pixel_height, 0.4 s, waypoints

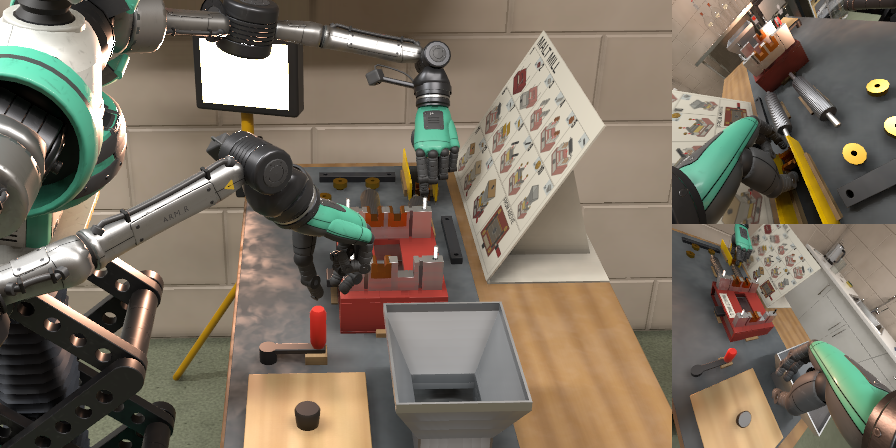R -7 656 1029, 0 100 0, 80 0 60, 18, tips 15 31 124, 23 63 125, 6 64 125, -10 40 66, -21 39 60. L 155 822 1612, 0 100 1, 0 -1 100, 24, tips 15 -20 124, 15 -74 126, 7 -44 74, -10 -40 66, -21 -39 60. Base. Camera 858, 0 49 87, 100 0 0

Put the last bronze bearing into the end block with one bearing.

R328283203500500500501t500501500r500500500l499500500 L422185036500500500491t500495500i500507500m500500500r500500500l500500500
